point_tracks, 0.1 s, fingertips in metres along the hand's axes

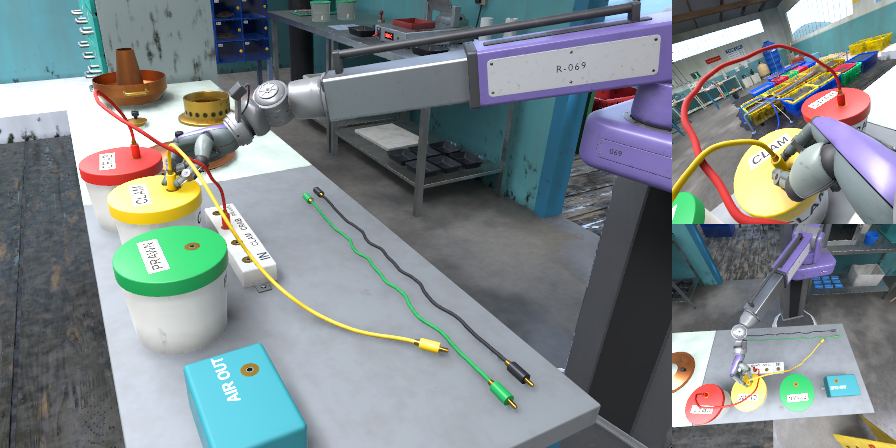R -280 -76 940, -31 84 -44, -92 -13 38, 0, tips 15 39 122, 16 63 122, 7 32 69, -8 29 64, -17 31 56. Base. Camera 521, 0 -88 -47
0: (202.4, 126.7, 0.993)
1: (178.4, 180.1, 0.936)
2: (169.2, 178.9, 0.944)
3 thumb: (0.015, 0.039, 0.122)
4 index: (0.016, 0.063, 0.122)
5 middle: (0.007, 0.032, 0.069)
6 ring: (-0.008, 0.029, 0.064)
7 little: (-0.017, 0.031, 0.056)
base: (0.000, 0.000, 0.000)

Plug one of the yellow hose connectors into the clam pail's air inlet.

0: (203.2, 132.5, 0.996)
1: (179.9, 186.3, 0.940)
2: (170.6, 185.1, 0.947)
3 thumb: (0.020, 0.070, 0.104)
4 index: (0.021, 0.033, 0.110)
6 ring: (-0.009, 0.029, 0.062)
7 little: (-0.016, 0.031, 0.057)
